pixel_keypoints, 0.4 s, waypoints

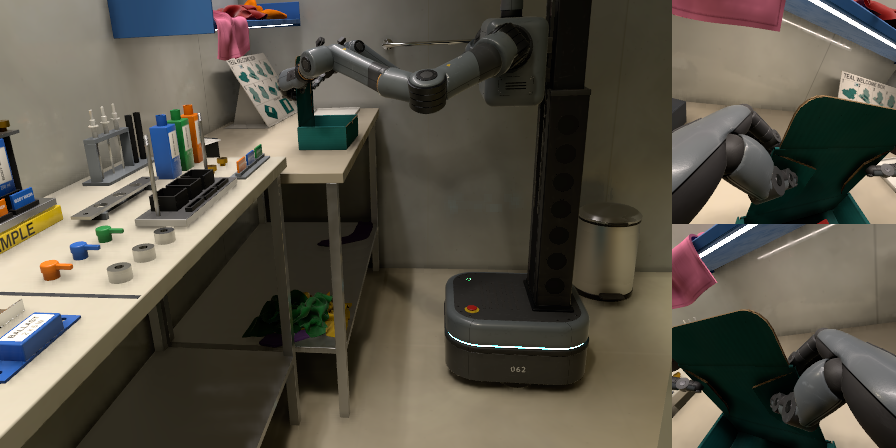R -90 -470 1964, -11 80 -59, -99 -3 14, 2, tips 17 33 121, 24 51 124, 6 52 123, -13 53 119. L -122 -423 1813, 18 26 95, 98 3 -20, 1, tips 15 -33 123, 24 -50 124, 6 -50 123, -13 -50 120. Base. Camera 1187, -5 -94 -33

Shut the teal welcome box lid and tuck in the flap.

R482261499478294500475294499t503529486i498476486m500491495r500500500 L461274498468303500464303498t505465484i498519490m500516489r500504498
